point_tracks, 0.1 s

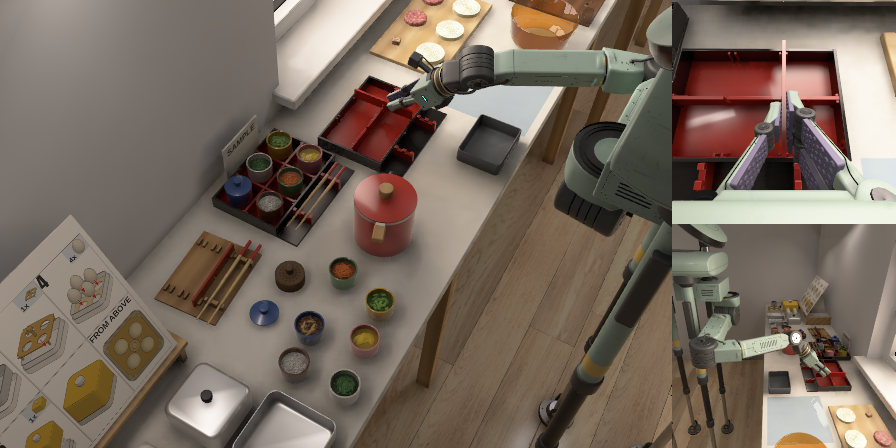R 135 -270 1716, -59 17 79, 51 -68 53, 4. Base. Camera 1247, 1 -61 -79
0: (432.5, 85.7, 1.622)
1: (392.8, 105.4, 1.710)
2: (397.8, 99.0, 1.723)
base: (0.000, 0.000, 0.000)

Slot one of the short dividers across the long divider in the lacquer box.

0: (432.2, 88.0, 1.627)
1: (393.1, 107.0, 1.716)
2: (397.2, 101.7, 1.726)
